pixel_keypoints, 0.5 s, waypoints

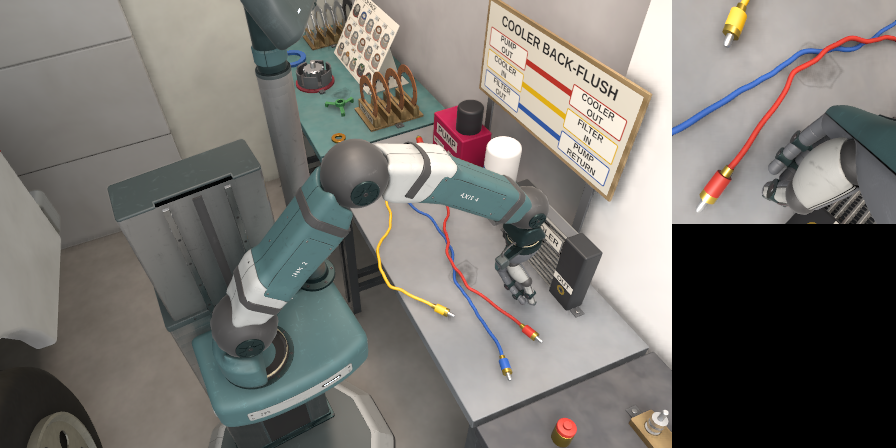R 390 151 1047, 48 86 18, -28 -5 96, 7, tips 15 35 125, 21 58 126, 4 57 126. Base. Camera 1696, -10 -70 -71

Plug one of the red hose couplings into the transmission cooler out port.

R661512500679601487676582519t500482500i500519500m500520500 B500500500
